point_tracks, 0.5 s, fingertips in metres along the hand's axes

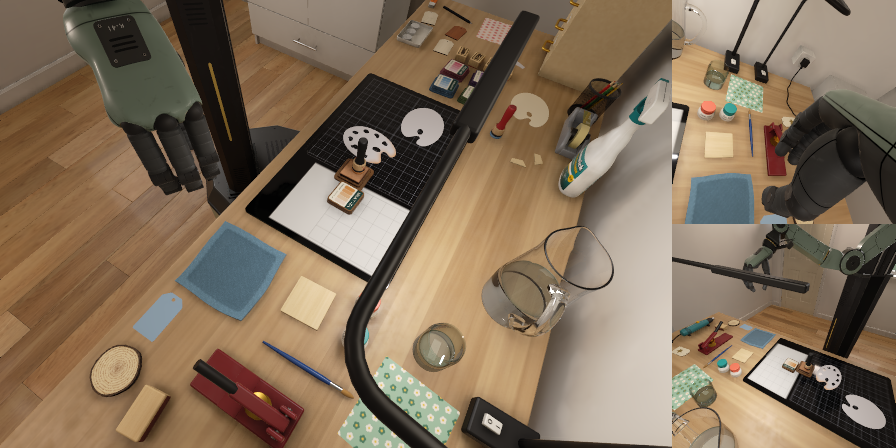R -176 -86 420, -6 51 86, 49 76 -42, 40, tips 20 26 149, 27 84 150, 5 85 150, -16 86 145. Camera 641, 6 -52 -85
0: (154.9, 66.2, 0.317)
1: (186.2, 138.1, 0.432)
2: (201.2, 170.6, 0.407)
3 thumb: (0.020, 0.026, 0.149)
4 index: (0.027, 0.084, 0.150)
5 middle: (0.005, 0.085, 0.150)
6 ring: (-0.016, 0.086, 0.145)

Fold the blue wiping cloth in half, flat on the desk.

0: (111.6, 91.2, 0.293)
1: (169.9, 162.4, 0.408)
2: (156.0, 194.9, 0.383)
3 thumb: (0.020, 0.031, 0.149)
4 index: (0.027, 0.080, 0.150)
5 middle: (0.005, 0.081, 0.150)
6 ring: (-0.016, 0.082, 0.145)
